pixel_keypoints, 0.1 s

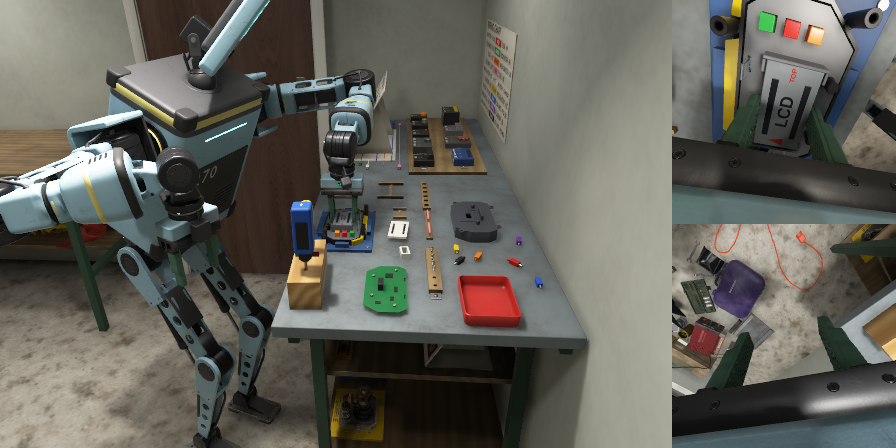R -269 90 983, 5 89 44, 59 -39 71, 70. L 21 -20 1396, 4 90 44, -99 -2 12, 49. Base. Camera 650, -4 -89 -44

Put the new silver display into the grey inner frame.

R351484500 L505430502496489501517490502 B500500500
